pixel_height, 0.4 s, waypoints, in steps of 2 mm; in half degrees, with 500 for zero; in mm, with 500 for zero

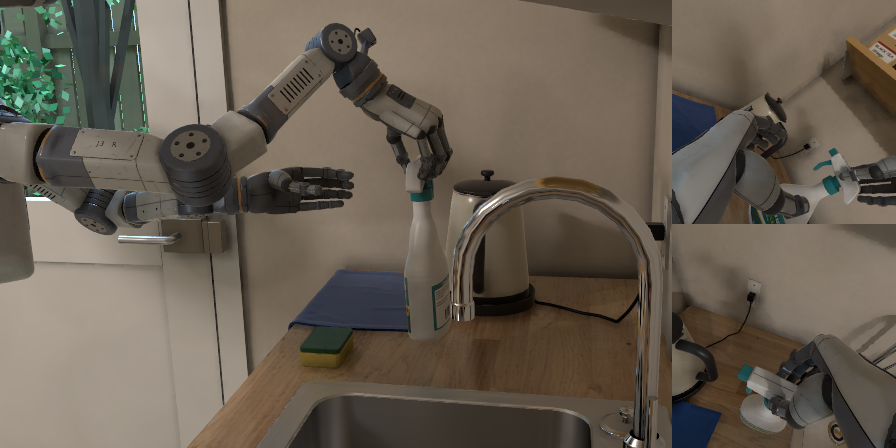R 116 228 1250, 12 94 32, 94 0 -35, 19, tips 14 27 124, 21 61 125, 3 61 125, -13 61 121, -28 58 109. L -22 268 1345, 86 0 -51, -51 -1 -86, 80, tips 15 1 124, 21 -94 126, 4 -94 125, -12 -95 122, -28 -95 107. Camera 1443, -1 24 97, 100 5 0

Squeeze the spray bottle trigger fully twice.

R382157612500513500485t503524492i499486495m501493497r500498499 L329183588t500500501i500500500m500501500r500500500l500500500
